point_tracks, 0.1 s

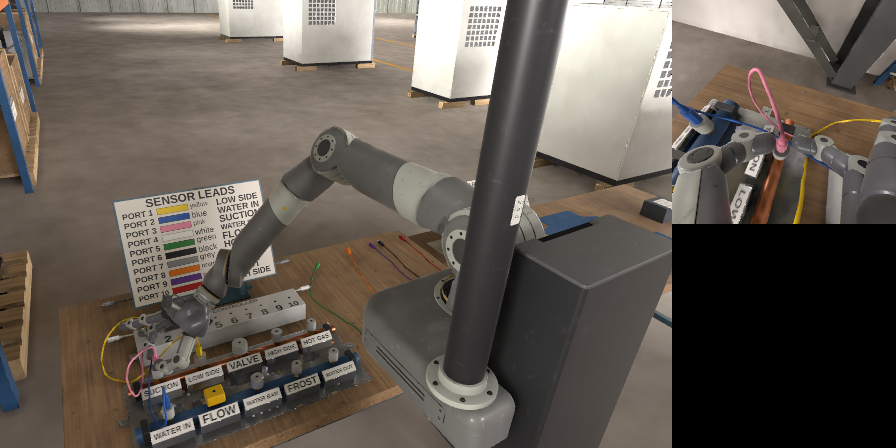R -425 320 1112, -62 77 -17, -67 -41 62, 18, tips 0 -22 157, 30 123 159, 0 20 160, -30 125 157. Base. Camera 898, 3 -89 -45
0: (186.1, 319.5, 1.132)
1: (155.1, 365.9, 1.100)
2: (147.8, 356.3, 1.123)
3: (0.000, -0.022, 0.157)
4: (0.030, 0.123, 0.159)
5: (0.000, 0.020, 0.160)
6: (-0.030, 0.125, 0.157)
base: (0.000, 0.000, 0.000)

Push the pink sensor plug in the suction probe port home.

0: (186.1, 319.5, 1.132)
1: (154.6, 365.3, 1.102)
2: (148.4, 357.0, 1.122)
3: (0.000, -0.017, 0.157)
4: (0.030, 0.125, 0.157)
5: (0.000, 0.016, 0.160)
6: (-0.030, 0.126, 0.156)
